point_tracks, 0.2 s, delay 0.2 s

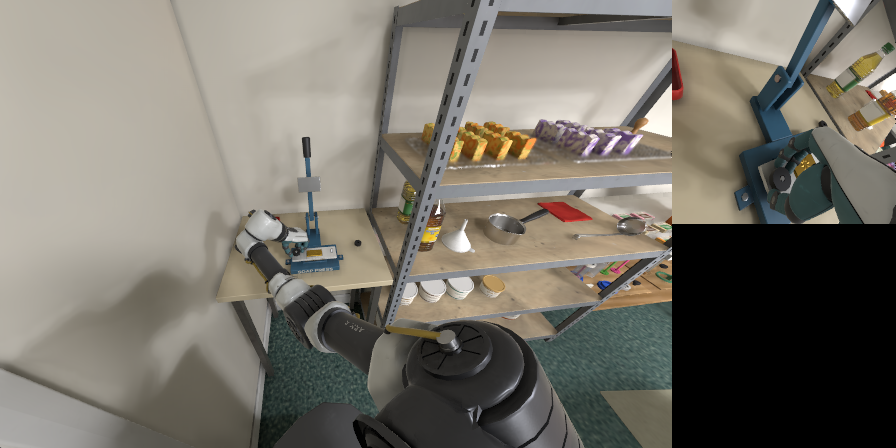R -149 101 832, -1 79 62, 70 -44 56, 26, tips 16 25 124, 24 66 125, 6 67 125, -10 43 56, -22 41 51. Base. Head -44 38. Camera 658, 1 -78 -63
0: (291.2, 225.1, 0.758)
1: (289.8, 253.5, 0.819)
2: (299.8, 247.2, 0.845)
3: (0.016, 0.025, 0.124)
4: (0.024, 0.066, 0.125)
5: (0.006, 0.067, 0.125)
6: (-0.010, 0.043, 0.056)
7: (-0.022, 0.041, 0.051)
base: (0.000, 0.000, 0.000)
head: (-0.764, 0.662)

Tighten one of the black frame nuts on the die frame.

0: (291.4, 225.2, 0.758)
1: (294.6, 255.8, 0.810)
2: (295.7, 245.1, 0.854)
3: (0.015, 0.021, 0.124)
4: (0.024, 0.072, 0.125)
5: (0.007, 0.072, 0.125)
6: (-0.010, 0.041, 0.063)
7: (-0.021, 0.039, 0.058)
